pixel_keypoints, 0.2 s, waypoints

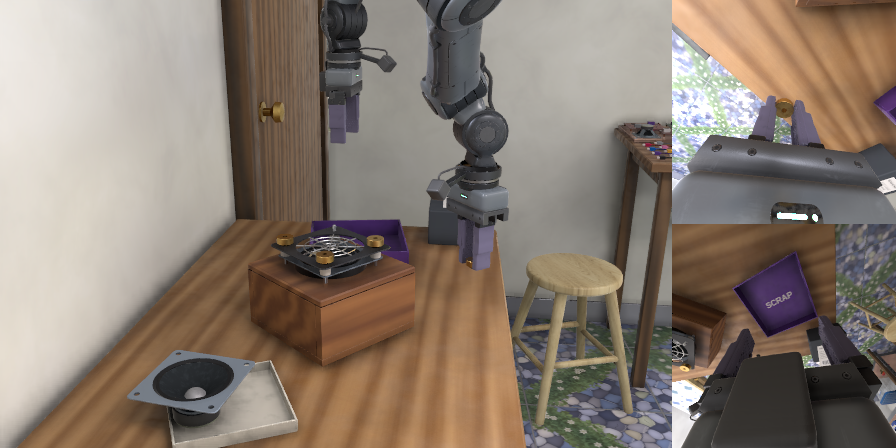R 18 -180 1325, 2 94 33, 26 -32 91, 94. L 222 55 1095, 2 95 33, -45 -28 85, 25. Base. Camera 508, -2 -94 -33

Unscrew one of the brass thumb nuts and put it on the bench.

R507267500 L637499519634599510635606528 B500500500
